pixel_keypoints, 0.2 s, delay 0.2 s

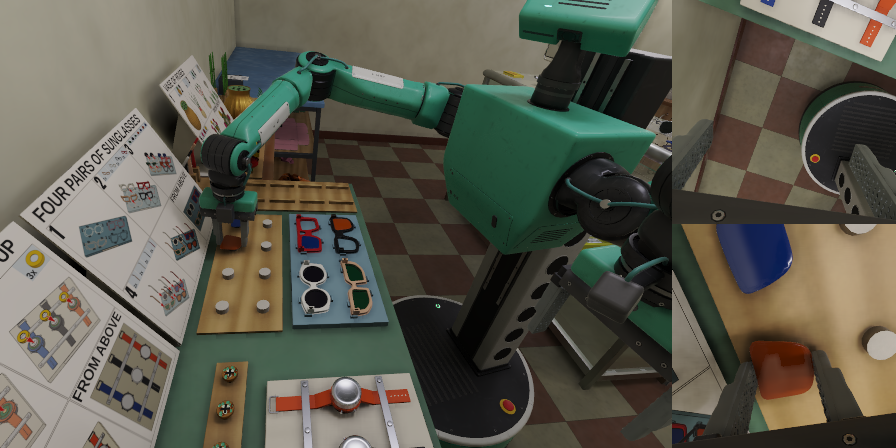R -237 35 803, -11 81 57, 99 9 7, 45. L 257 150 365, -11 82 57, -30 -57 76, 110. Base. Camera 524, 11 -82 -57

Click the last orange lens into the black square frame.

R401443489391510491416513490 L816591500699641500805809500
